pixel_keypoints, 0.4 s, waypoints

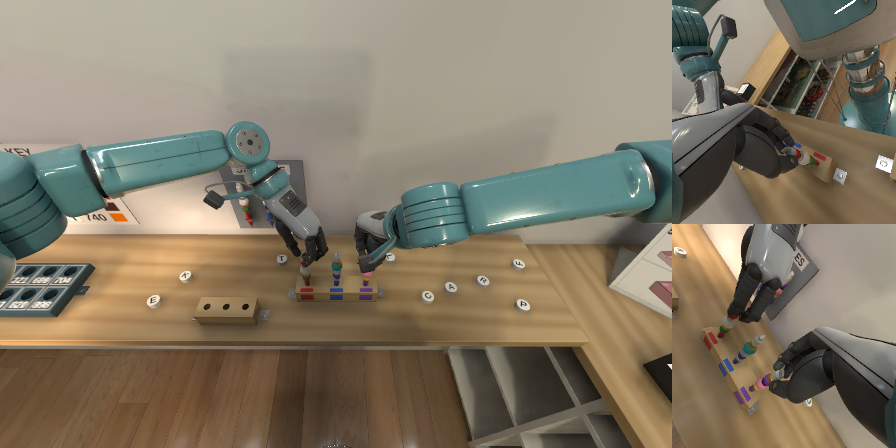R 66 65 511, 1 71 70, -35 -66 67, 13, tips 15 32 124, 24 62 126, 6 60 124. L -66 59 516, -1 70 71, -87 -36 34, 13, tips 15 -34 124, 23 -62 125, 6 -62 125. Base. Head 0 45. Camera 548, 0 -71 -71

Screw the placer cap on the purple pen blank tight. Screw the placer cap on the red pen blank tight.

R540479501542554509524541494t500499500i500501500m500502501 L459478497456547482475543511t500502500i500499500m500499500 B500500500
